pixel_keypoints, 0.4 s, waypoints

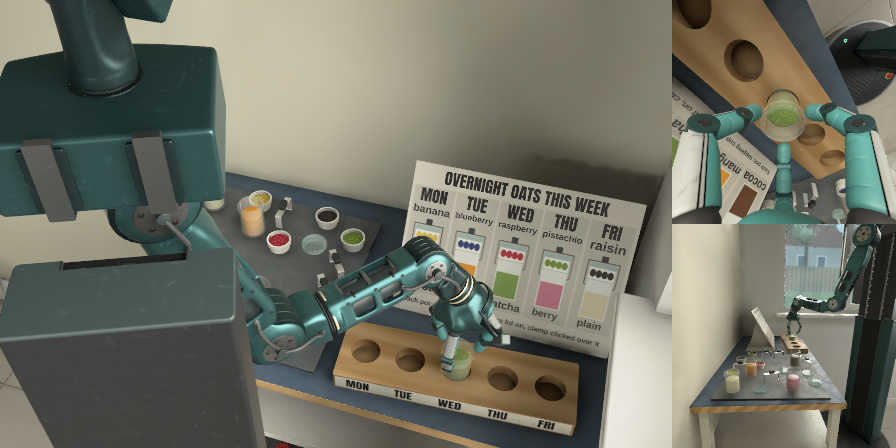R 213 218 1363, 2 71 70, -100 8 -5, 58, tips 0 -38 152, 32 19 152, -32 19 152. Base. Camera 2012, -2 -72 -70

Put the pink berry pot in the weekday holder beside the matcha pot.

R586577501606642502557648501t500495500i505502500m495502500 B500500500
